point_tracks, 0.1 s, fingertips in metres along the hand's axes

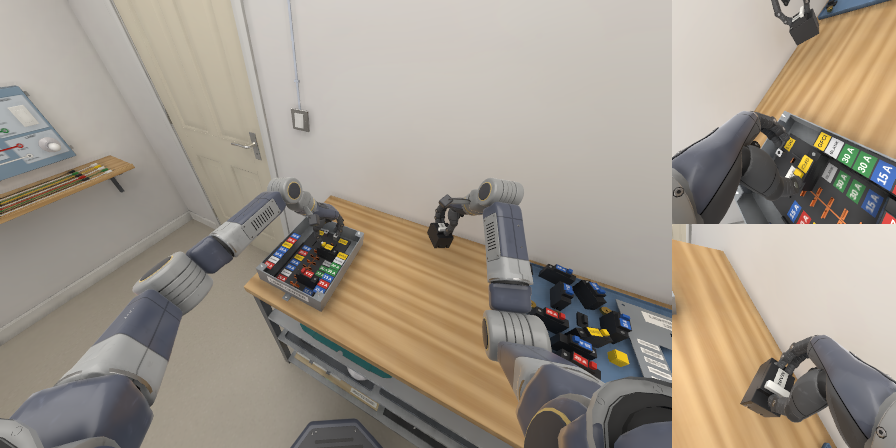R 354 6 736, 0 73 68, -5 -68 73, 37, tips 15 20 124, 24 72 125, 6 72 125, -10 42 57, -22 41 52. L -26 34 747, 0 73 68, -85 36 -39, 53, tips 15 -13 124, 24 -80 125, 7 -81 126, -10 -41 66, -21 -39 59. Base. Head -3 43. Camera 673, 0 -73 -68
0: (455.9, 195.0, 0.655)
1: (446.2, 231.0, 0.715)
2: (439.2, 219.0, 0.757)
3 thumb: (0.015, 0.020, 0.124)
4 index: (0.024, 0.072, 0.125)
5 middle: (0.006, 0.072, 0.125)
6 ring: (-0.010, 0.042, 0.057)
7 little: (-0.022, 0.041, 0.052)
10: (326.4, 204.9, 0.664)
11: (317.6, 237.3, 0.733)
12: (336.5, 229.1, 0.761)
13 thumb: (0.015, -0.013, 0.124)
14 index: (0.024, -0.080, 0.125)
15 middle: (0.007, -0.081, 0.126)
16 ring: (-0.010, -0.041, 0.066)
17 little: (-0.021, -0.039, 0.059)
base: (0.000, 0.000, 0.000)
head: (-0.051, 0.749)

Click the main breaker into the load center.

0: (436.7, 190.3, 0.671)
1: (429.3, 224.0, 0.738)
2: (421.9, 215.8, 0.768)
3 thumb: (0.018, 0.051, 0.115)
4 index: (0.022, 0.057, 0.122)
5 middle: (0.006, 0.056, 0.120)
6 ring: (-0.010, 0.043, 0.056)
7 little: (-0.022, 0.042, 0.051)
10: (326.4, 204.9, 0.664)
11: (317.6, 237.4, 0.732)
12: (336.6, 229.1, 0.761)
13 thumb: (0.015, -0.012, 0.124)
16 ring: (-0.010, -0.041, 0.065)
